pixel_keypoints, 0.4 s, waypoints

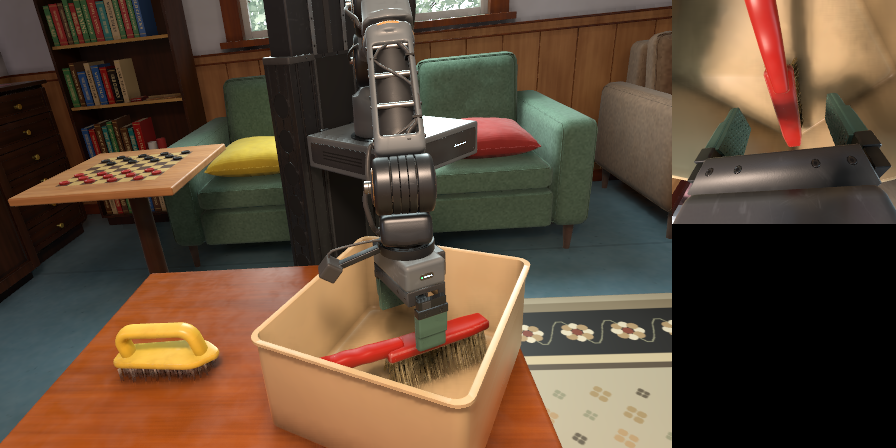R 100 125 641, 11 91 39, -36 -33 87, 94. Camera 477, -10 -91 -39

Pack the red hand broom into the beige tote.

R565420443593583443550529451
